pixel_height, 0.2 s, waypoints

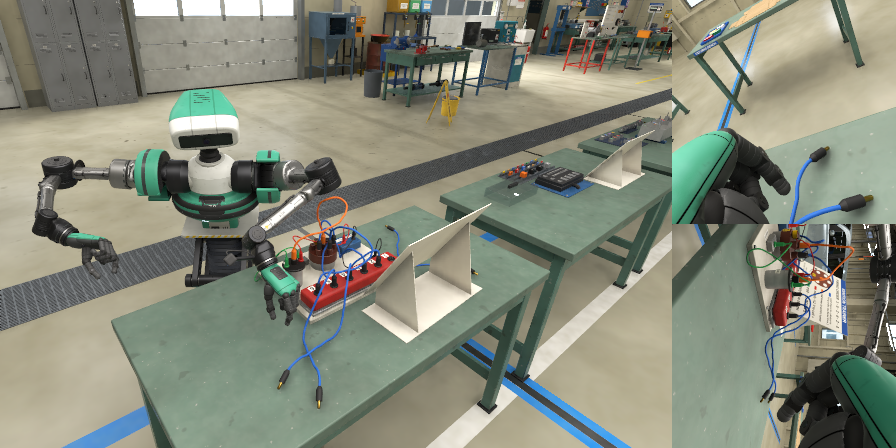R -640 739 1008, 45 64 -63, 86 -12 49, 15, tips 15 26 124, 15 69 125, 6 43 74, -10 40 66, -21 39 59. L -118 758 855, 1 98 -22, -81 14 56, 20, tips 15 -22 124, 15 -71 125, 7 -44 74, -10 -41 66, -21 -39 60. Base. Camera 917, 2 48 88, 100 -4 0

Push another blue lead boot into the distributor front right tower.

R104271179500500500501t500500500i500500500m500501500r500500500l501500500 L281338114499499501501t500500500i500500500m500500500r500500499l500500499 B500500500
